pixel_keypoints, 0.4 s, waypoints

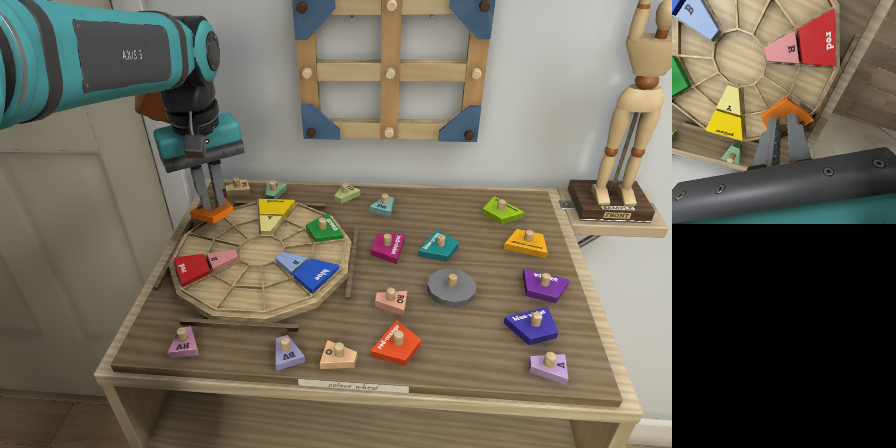R -186 -38 814, 5 80 60, -90 30 -32, 11. Camera 541, -4 -80 -60

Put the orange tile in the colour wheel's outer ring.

R355353511377457508364463511
